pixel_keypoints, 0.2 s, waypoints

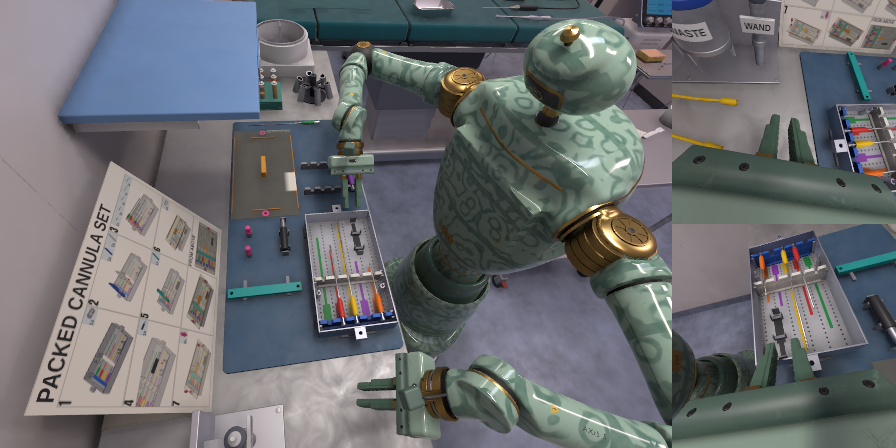R 41 -54 822, 4 98 17, -98 7 -16, 20. L 51 291 540, -76 32 57, 9 -81 58, 14. Base. Camera 727, 9 -57 -82

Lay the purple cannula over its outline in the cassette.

R512377542521444543506445543 L593751500529737500528770500 B500500500
